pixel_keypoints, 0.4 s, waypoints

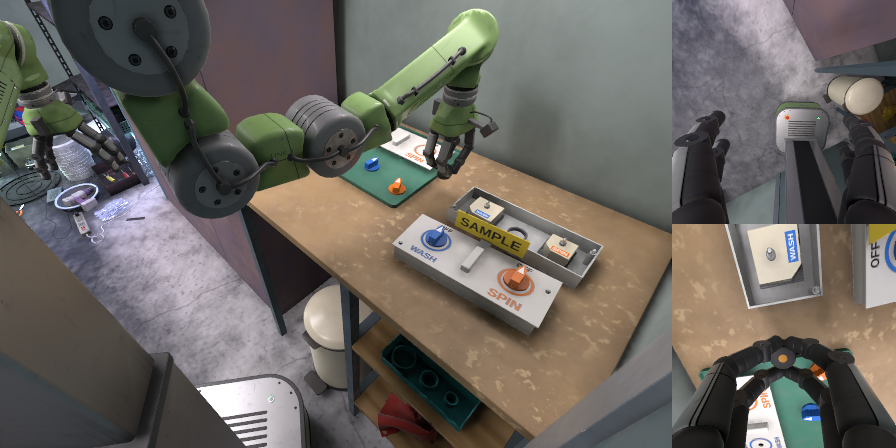R 237 -125 751, 5 71 70, -82 43 -38, 1, tips 20 -8 145, 18 9 145, -18 6 144, -18 -7 144. L -566 -130 774, 5 72 69, 99 -13 6, 126, tips 18 74 147, 18 -74 147, -18 -74 147, -18 74 147. Base. Camera 524, -5 -72 -70

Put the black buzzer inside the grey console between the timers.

R694360341676445355668446365t499511495i500483492m500486493r500515493 L215338500282407500215418500 B500500500
